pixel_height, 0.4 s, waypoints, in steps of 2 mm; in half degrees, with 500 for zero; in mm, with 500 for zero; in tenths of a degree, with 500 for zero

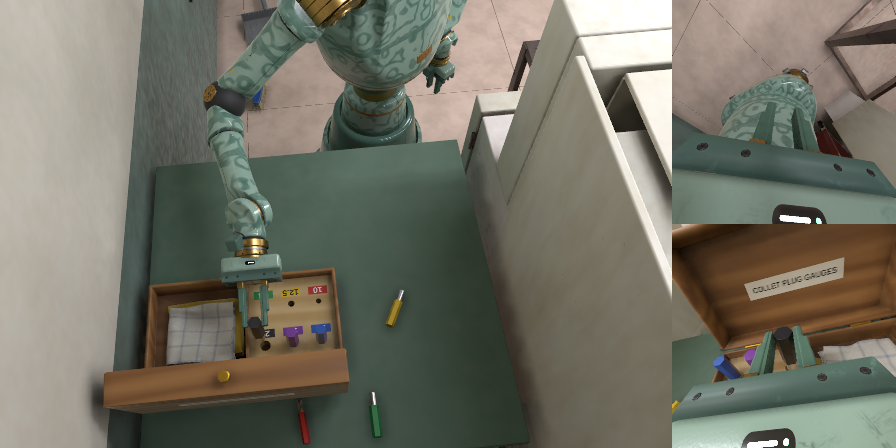R -177 1099 422, 9 25 -96, -100 0 -9, 26. L 281 1520 1378, 0 100 1, 63 1 -78, 24. Base. Camera 2086, -2 87 50, 100 2 0

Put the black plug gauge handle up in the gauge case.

R255326488500500500474 L432086283500500500500 B500500500
